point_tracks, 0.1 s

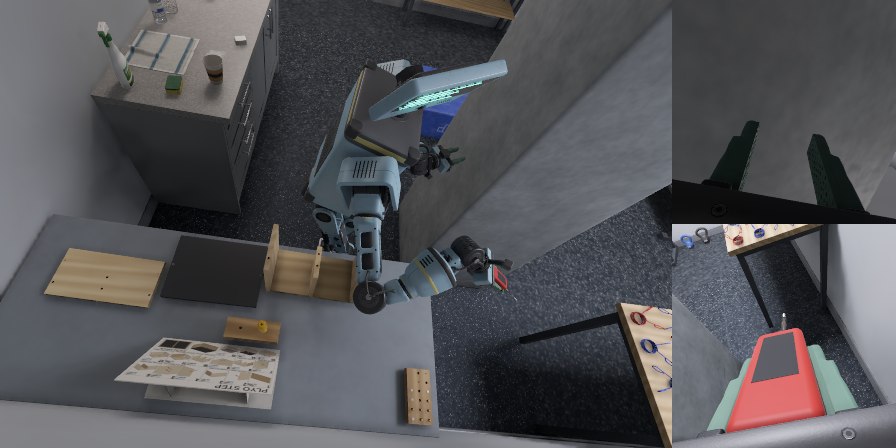R 518 181 1036, 68 49 54, -21 84 -50, 42. L 534 -302 1393, 91 -27 30, -38 -84 38, 44. Base. Camera 2058, 15 -47 -87
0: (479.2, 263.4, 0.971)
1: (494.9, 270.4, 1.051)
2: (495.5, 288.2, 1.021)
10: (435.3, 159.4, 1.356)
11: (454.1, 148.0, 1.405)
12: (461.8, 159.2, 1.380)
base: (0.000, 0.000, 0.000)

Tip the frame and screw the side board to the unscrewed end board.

0: (479.4, 260.7, 0.973)
1: (496.2, 268.9, 1.050)
2: (497.0, 283.8, 1.024)
10: (435.2, 159.3, 1.356)
11: (454.0, 148.0, 1.405)
12: (461.7, 159.2, 1.380)
